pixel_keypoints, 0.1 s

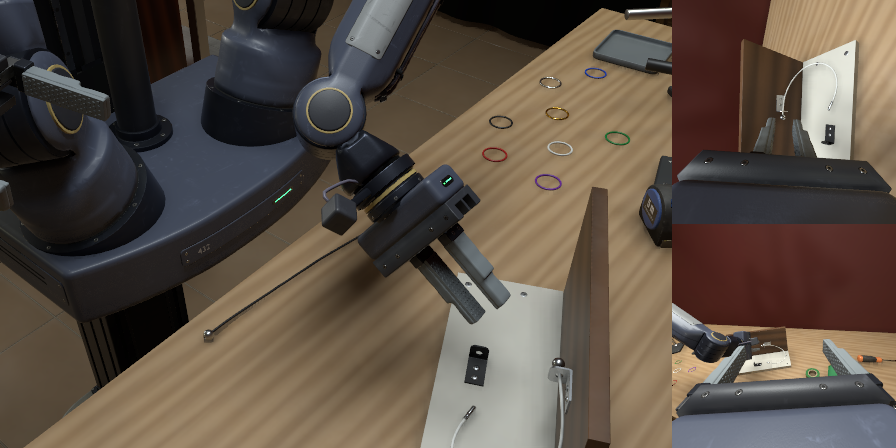R -214 -59 555, 93 32 -18, -35 61 -71, 110. L 137 72 697, 64 77 -6, -54 50 67, 24. Camera 1439, 0 -77 -64

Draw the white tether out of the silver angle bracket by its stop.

R109311500263316500155457500 L553515502637656503665621503
